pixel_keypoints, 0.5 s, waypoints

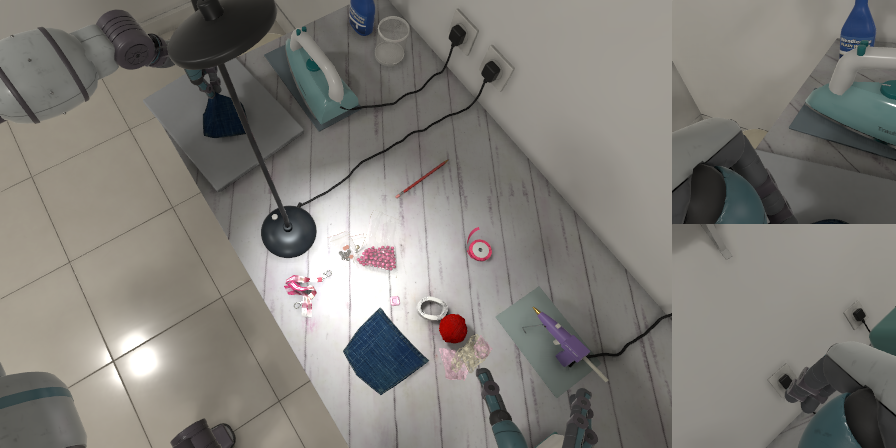R 295 250 664, 22 -70 68, 97 21 -10, 119, tips 21 -14 152, 30 130 154, 6 130 155. L -298 -332 1081, 29 54 79, -21 84 -50, 0, tips 14 -48 153, 26 -62 154, 9 -56 79. Camera 986, 2 -35 -94

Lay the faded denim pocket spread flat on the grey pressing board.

R701867501 L348240516373305514376297514t509485496i502514494m500500499
